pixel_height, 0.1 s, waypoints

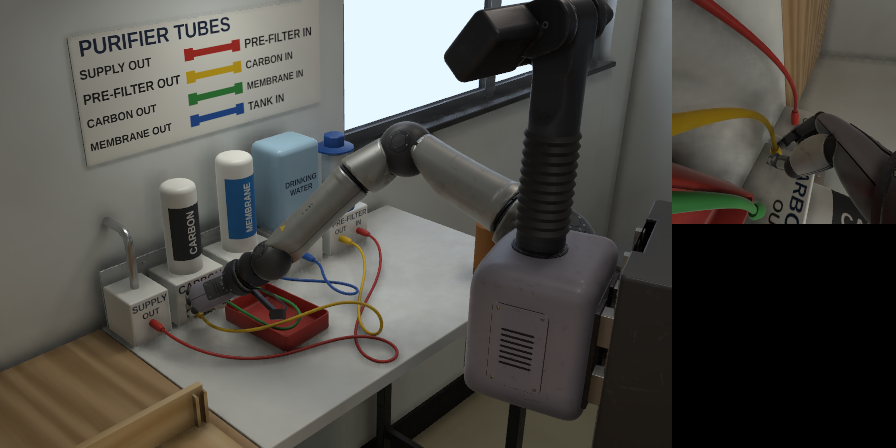R -257 729 1195, -36 71 61, -86 0 -51, 2, tips 12 29 105, 13 49 105, 5 38 52, -8 36 47. Base. Camera 767, 0 42 91, 100 1 0

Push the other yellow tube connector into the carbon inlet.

R199309039500501501498t505533483i507470483m500500500r500499500 B500500500
